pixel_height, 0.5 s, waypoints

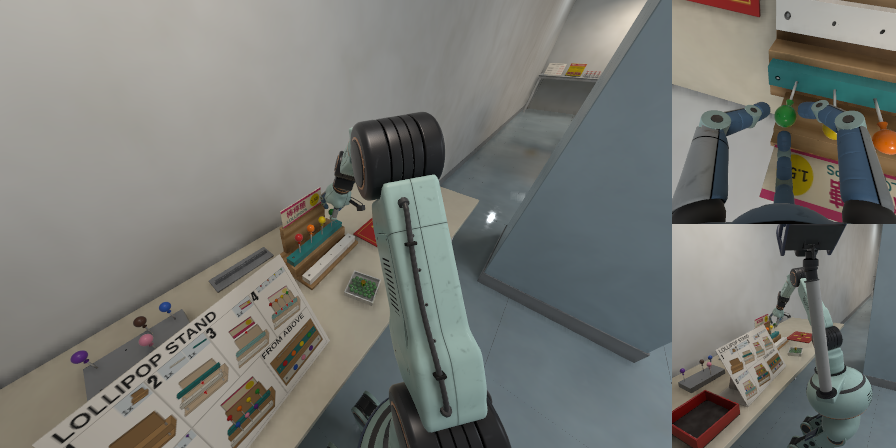R -13 505 699, -20 90 40, -87 2 -49, 37, tips 0 -27 146, 23 13 146, -23 13 146. Base. Camera 670, 0 63 77, 100 0 0

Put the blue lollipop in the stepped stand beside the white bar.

R311202249496497504501t500500500i500500500m500500500
